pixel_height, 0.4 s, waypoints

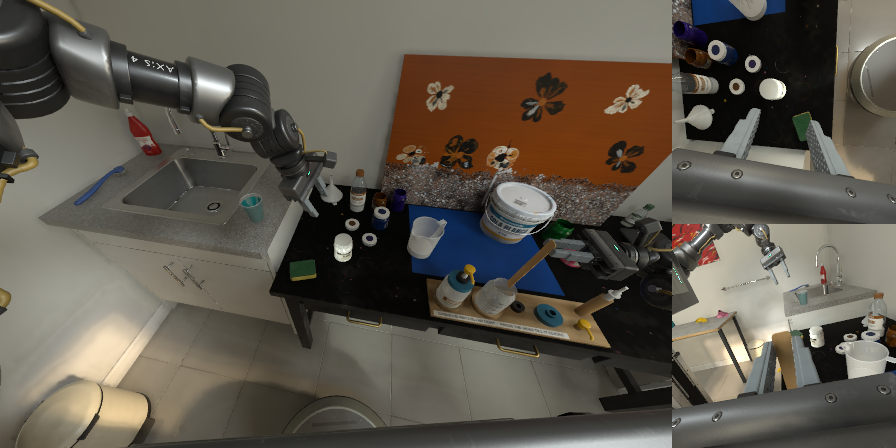R 517 420 327, -98 3 19, 19 0 98, 21. L -45 377 442, 33 93 16, -39 29 -87, 55. Base. Head -3 46. Camera 747, 0 72 69, 100 0 0

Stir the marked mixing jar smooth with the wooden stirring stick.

R532266247500500500493 L318201370500500500500 B500500500
